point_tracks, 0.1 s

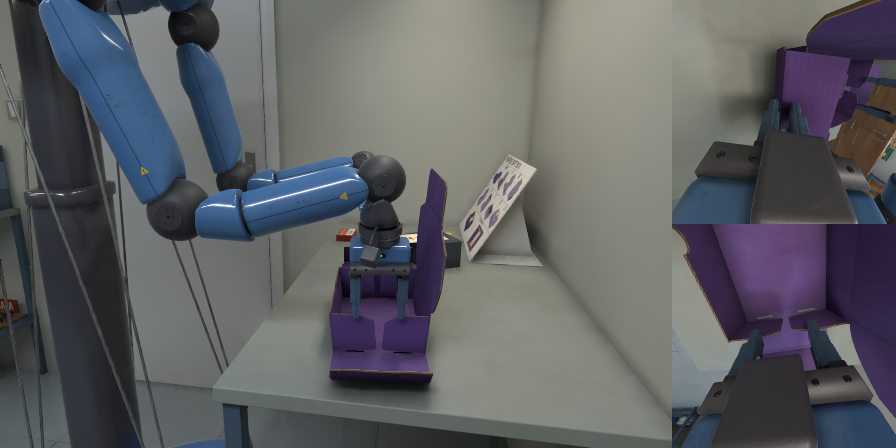R 72 143 776, 1 95 32, 100 1 -7, 65. L 96 67 1045, 12 93 -35, -17 -32 -93, 18. Base. Camera 412, 0 -97 -24
0: (378.9, 241.6, 0.737)
1: (352.4, 307.1, 0.779)
2: (402.7, 308.2, 0.773)
10: (369.2, 204.1, 1.087)
11: (376.3, 250.1, 1.028)
12: (377.6, 254.4, 1.063)
base: (0.000, 0.000, 0.000)

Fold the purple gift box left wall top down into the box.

0: (377.7, 247.2, 0.738)
1: (350.7, 312.1, 0.780)
2: (401.2, 313.7, 0.775)
10: (368.9, 206.5, 1.057)
11: (377.0, 254.7, 0.991)
12: (379.7, 259.7, 1.065)
